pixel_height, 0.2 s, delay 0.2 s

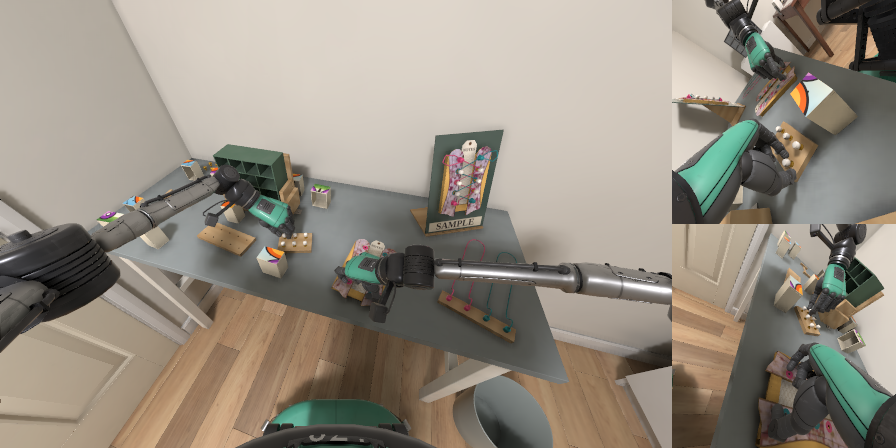R 52 525 275, 0 100 4, -80 -2 60, 35, tips 15 12 110, 15 81 112, 7 43 75, -10 40 66, -21 39 59. L -158 510 445, 14 97 17, -93 7 36, 8, tips 15 -30 125, 15 -63 126, 6 -44 75, -10 -40 66, -22 -39 60. Base. Head 0 41. Camera 538, 0 72 69, 100 0 0

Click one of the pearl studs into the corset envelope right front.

R356291004500501500507t502494503i500501500m500500500r500500500l500500500 L283234025500500500501t500500500i500499500m500501500r501500500l500500501 B500500500
